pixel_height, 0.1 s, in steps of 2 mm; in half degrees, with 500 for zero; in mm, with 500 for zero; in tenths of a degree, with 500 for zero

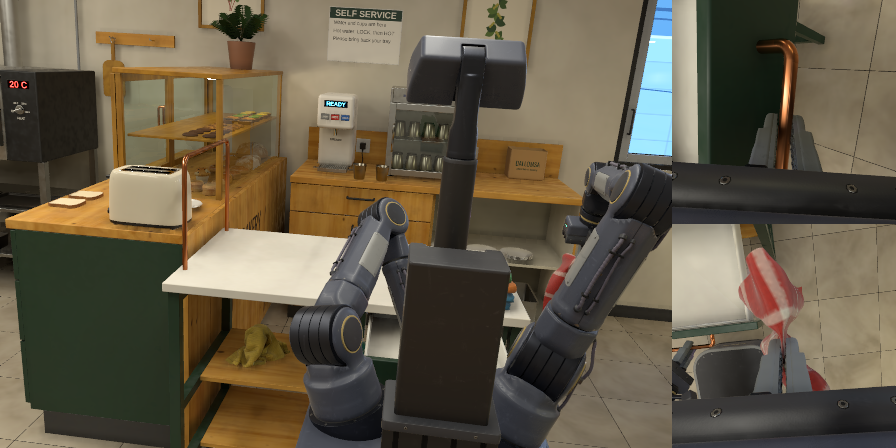R 585 420 1268, 4 97 26, 99 0 -15, 3. L 293 756 1263, 29 74 60, -8 65 -76, 12. Base. Camera 1452, 2 27 96, 100 -6 0

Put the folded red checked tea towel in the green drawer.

R581267516500500500501 L437396347496501502496 B500500500
